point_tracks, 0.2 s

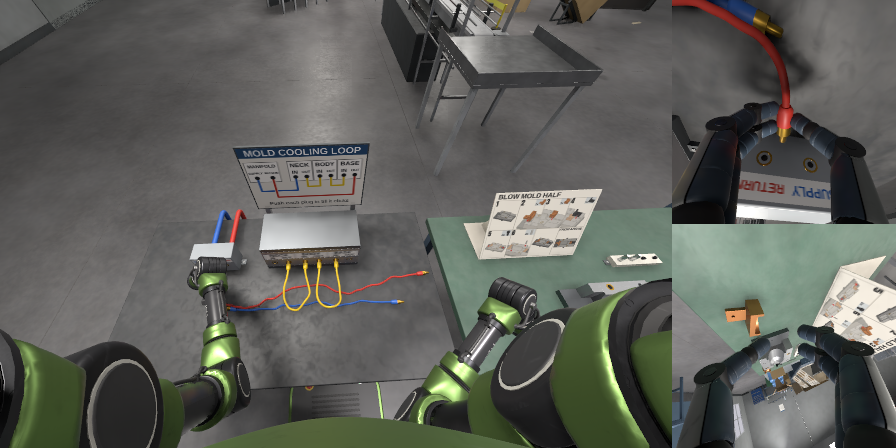R 551 266 748, 56 12 82, -16 -95 25, 30, tips 0 -24 145, 12 23 147, -12 23 147. L -455 236 949, -3 40 92, -98 16 -10, 11, tips 0 15 144, 12 -13 146, -12 -13 147. Base. Camera 977, 0 -57 -82
0: (519.0, 318.7, 0.650)
1: (519.7, 319.6, 0.742)
2: (514.0, 302.4, 0.755)
3: (0.000, -0.024, 0.145)
4: (0.012, 0.023, 0.147)
5: (-0.012, 0.023, 0.147)
10: (201.9, 278.5, 0.839)
11: (212.4, 285.2, 0.948)
12: (220.6, 283.7, 0.951)
13: (0.000, 0.015, 0.144)
14: (0.012, -0.013, 0.146)
15: (-0.012, -0.013, 0.147)
base: (0.000, 0.000, 0.000)

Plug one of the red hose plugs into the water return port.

0: (519.0, 318.8, 0.650)
1: (519.7, 319.6, 0.742)
2: (514.0, 302.5, 0.755)
10: (204.5, 270.2, 0.854)
11: (217.5, 279.6, 0.960)
12: (222.7, 279.2, 0.960)
13: (0.000, -0.013, 0.129)
14: (0.012, 0.012, 0.134)
15: (-0.012, 0.013, 0.133)
